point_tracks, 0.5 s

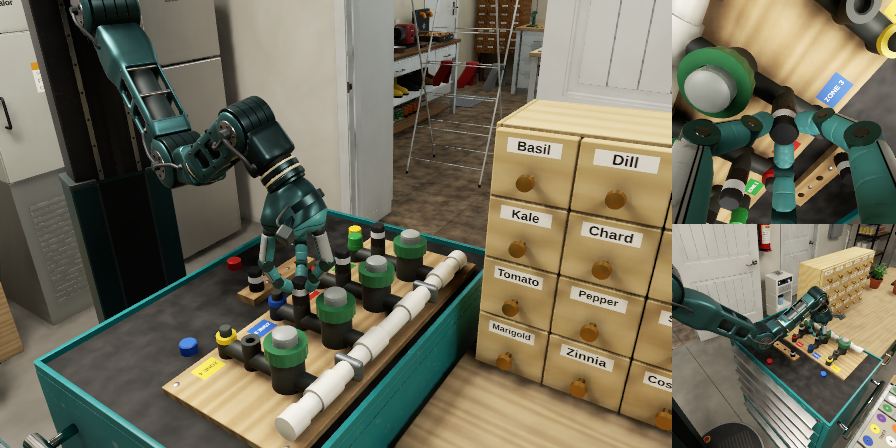R -54 84 817, 4 90 43, -84 -20 50, 18, tips 0 -19 152, 16 9 152, -13 7 151. Base. Camera 504, -4 -90 -42
0: (292.9, 205.8, 0.766)
1: (309.3, 281.8, 0.808)
2: (288.8, 275.4, 0.827)
3: (0.000, -0.019, 0.152)
4: (0.016, 0.009, 0.152)
5: (-0.013, 0.007, 0.151)
base: (0.000, 0.000, 0.000)

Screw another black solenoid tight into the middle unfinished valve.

0: (292.3, 205.8, 0.763)
1: (304.4, 281.2, 0.808)
2: (291.9, 276.7, 0.821)
3: (0.000, -0.011, 0.149)
4: (0.008, 0.005, 0.148)
5: (-0.005, 0.004, 0.147)
